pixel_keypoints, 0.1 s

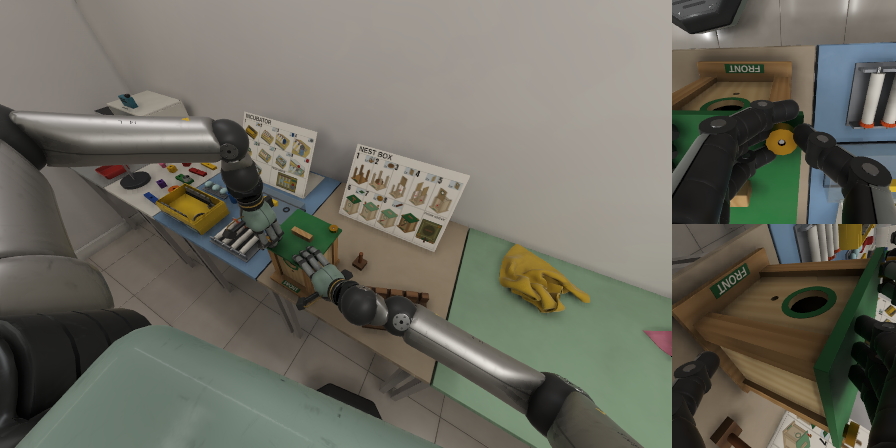R -70 139 661, -51 -10 86, -35 -88 -31, 109, tips 0 -64 145, 23 63 147, 0 63 147, -23 63 147. L -203 47 662, 0 66 75, -81 -44 39, 17, tips 0 17 144, 23 2 143, 0 -18 146, -23 -12 146. Base. Head 20 48. Camera 729, 0 -66 -75

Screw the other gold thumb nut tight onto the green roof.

R495593515483597508468550523t500500500i500486503m500486503r500486503 L418478503428518501430526503t500485494i500499500m500510497r500510496 B500500500
